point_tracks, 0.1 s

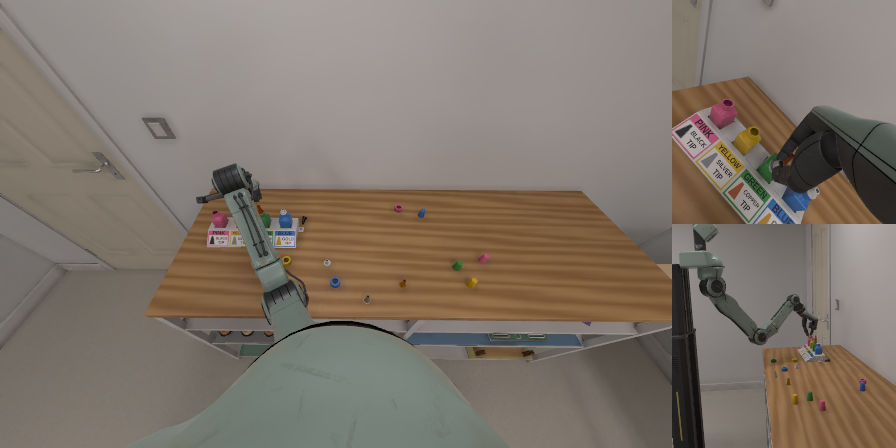R -310 -51 817, 1 64 77, -23 -74 63, 2, tips 19 39 149, 22 66 150, 8 54 76, -13 51 68. Base. Head 5 50. Camera 758, 0 -64 -77
0: (238.9, 183.5, 0.725)
1: (250.0, 211.2, 0.810)
2: (250.1, 207.0, 0.824)
3: (0.019, 0.039, 0.149)
4: (0.022, 0.066, 0.150)
5: (0.008, 0.054, 0.076)
6: (-0.013, 0.051, 0.068)
base: (0.000, 0.000, 0.000)
head: (0.080, 0.879)

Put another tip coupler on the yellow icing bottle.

0: (229.2, 179.5, 0.739)
1: (241.1, 206.8, 0.826)
2: (240.9, 203.0, 0.838)
3: (0.021, 0.051, 0.146)
4: (0.024, 0.056, 0.147)
head: (0.082, 0.880)
